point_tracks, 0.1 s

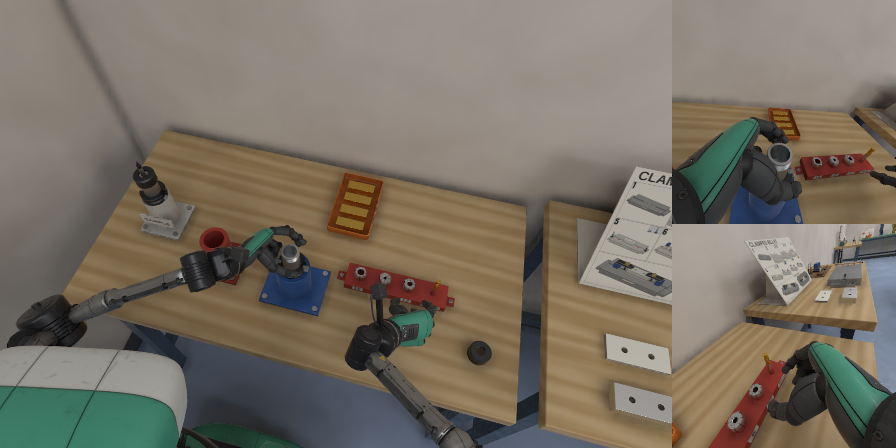R 166 174 998, 6 -23 97, 99 9 -4, 29, tips 15 16 125, 15 77 126, 6 44 74, -10 40 66, -22 39 60. L -88 73 985, 74 41 53, -13 87 -48, 60, tips 15 -10 124, 23 -85 125, 7 -86 125, -10 -42 62, -22 -39 57. Base. Camera 1046, 1 -53 -85
0: (416.6, 326.5, 0.881)
1: (399.2, 301.0, 0.999)
2: (421.6, 303.2, 0.997)
3: (0.015, 0.016, 0.125)
4: (0.015, 0.077, 0.126)
5: (0.006, 0.044, 0.074)
6: (-0.010, 0.040, 0.066)
7: (-0.022, 0.039, 0.060)
10: (247.9, 234.7, 0.922)
11: (291.3, 273.7, 0.966)
12: (297.8, 240.3, 1.004)
13: (0.015, -0.010, 0.124)
14: (0.023, -0.085, 0.125)
15: (0.007, -0.086, 0.125)
16: (-0.010, -0.042, 0.062)
17: (-0.022, -0.039, 0.057)
base: (0.000, 0.000, 0.000)

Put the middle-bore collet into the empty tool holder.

0: (416.3, 321.1, 0.902)
1: (399.3, 296.7, 1.020)
2: (421.2, 298.9, 1.018)
3: (0.015, 0.017, 0.125)
5: (0.006, 0.044, 0.075)
6: (-0.010, 0.040, 0.067)
7: (-0.021, 0.039, 0.060)
10: (231.5, 228.0, 0.905)
11: (276.3, 268.3, 0.949)
12: (283.7, 234.0, 0.988)
13: (0.015, -0.009, 0.124)
14: (0.024, -0.085, 0.125)
15: (0.006, -0.085, 0.125)
16: (-0.010, -0.040, 0.065)
17: (-0.021, -0.040, 0.059)
